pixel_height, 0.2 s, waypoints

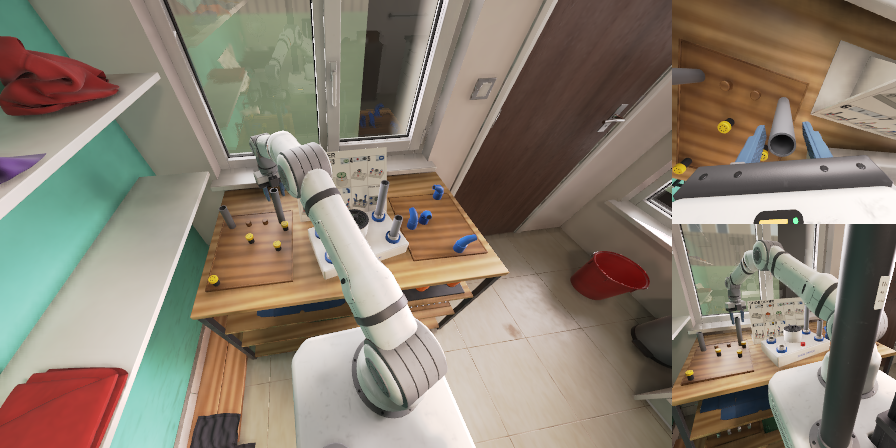R -249 618 698, -1 100 0, 86 0 52, 52. Base. Head -12 49. Camera 790, 0 75 66, 100 0 0

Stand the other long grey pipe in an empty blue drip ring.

R275194172500500500468 B500500500
